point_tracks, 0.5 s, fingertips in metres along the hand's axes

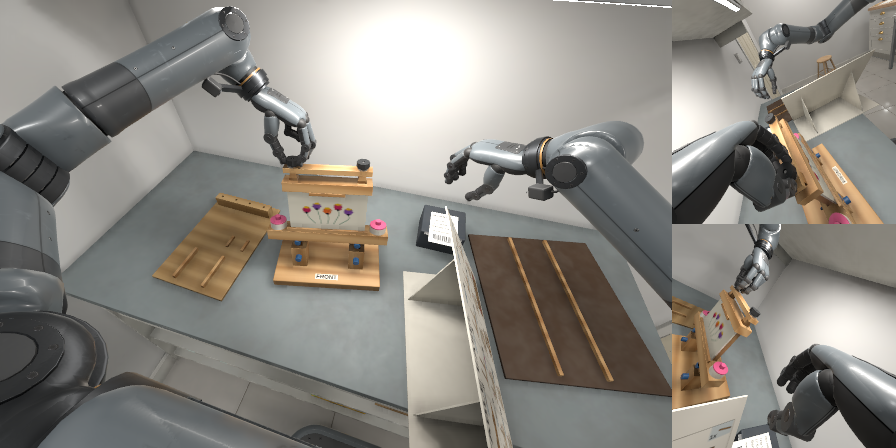R 259 -79 585, -16 48 86, -57 -76 32, 34, tips 17 22 123, 26 72 125, 6 73 125, -15 72 121. L -94 -139 598, -1 78 62, -100 -3 3, 17, tips 17 -31 123, 25 -67 125, 6 -64 124, -14 -43 56. Base. Head 17 49. Camera 687, 0 -66 -75
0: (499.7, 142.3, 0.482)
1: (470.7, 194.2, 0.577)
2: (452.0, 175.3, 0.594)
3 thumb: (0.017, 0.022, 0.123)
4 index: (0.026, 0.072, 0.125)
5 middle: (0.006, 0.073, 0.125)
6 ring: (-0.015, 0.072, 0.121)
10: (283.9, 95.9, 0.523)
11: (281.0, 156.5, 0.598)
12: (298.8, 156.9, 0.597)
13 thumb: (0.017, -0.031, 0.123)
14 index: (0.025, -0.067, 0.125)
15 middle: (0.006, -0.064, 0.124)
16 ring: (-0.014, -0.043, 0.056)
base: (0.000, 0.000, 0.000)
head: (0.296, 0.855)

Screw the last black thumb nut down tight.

0: (499.7, 142.2, 0.482)
1: (470.8, 194.1, 0.577)
2: (452.0, 175.1, 0.594)
3 thumb: (0.017, 0.021, 0.123)
10: (284.4, 95.9, 0.523)
11: (280.4, 156.7, 0.597)
12: (299.9, 156.2, 0.600)
13 thumb: (0.017, -0.030, 0.123)
14 index: (0.025, -0.069, 0.125)
15 middle: (0.006, -0.065, 0.124)
16 ring: (-0.013, -0.043, 0.056)
